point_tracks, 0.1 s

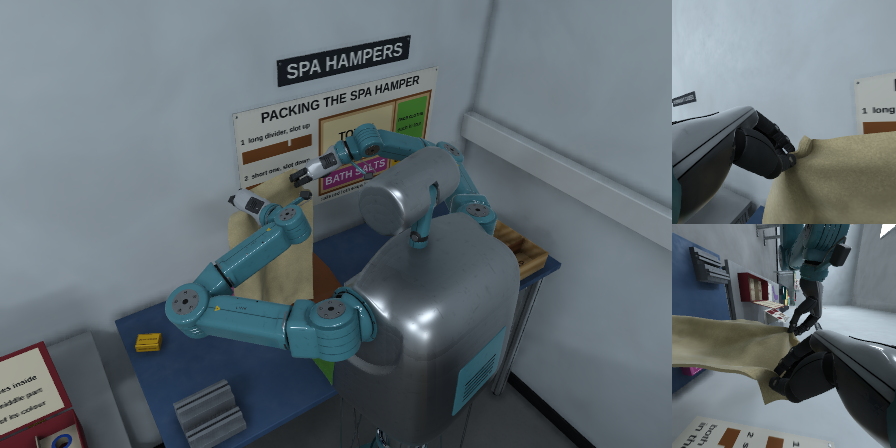R -100 -118 1385, -62 29 73, -67 29 -69, 3, tips 20 40 123, 21 58 125, 4 57 125. L -230 -50 1291, -27 6 96, 85 48 21, 0, tips 15 -41 122, 21 -56 125, 4 -54 124. Base. Camera 1200, 2 -80 -60
0: (325.2, 163.9, 1.298)
1: (301.9, 179.4, 1.393)
2: (296.0, 181.4, 1.377)
3: (0.020, 0.040, 0.123)
4: (0.021, 0.058, 0.125)
5: (0.004, 0.057, 0.125)
10: (250.7, 198.5, 1.175)
11: (249.0, 205.5, 1.293)
12: (242.2, 201.7, 1.288)
13: (0.015, -0.041, 0.122)
14: (0.021, -0.056, 0.125)
15: (0.004, -0.054, 0.124)
base: (0.000, 0.000, 0.000)

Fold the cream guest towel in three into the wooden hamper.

0: (339.1, 149.3, 1.310)
1: (312.3, 164.4, 1.400)
2: (307.6, 166.0, 1.386)
3: (0.017, 0.050, 0.119)
4: (0.020, 0.049, 0.121)
5: (0.004, 0.054, 0.123)
10: (268.4, 184.7, 1.178)
11: (263.9, 190.7, 1.295)
12: (257.3, 186.5, 1.290)
13: (0.017, -0.051, 0.119)
14: (0.020, -0.047, 0.122)
15: (0.004, -0.052, 0.123)
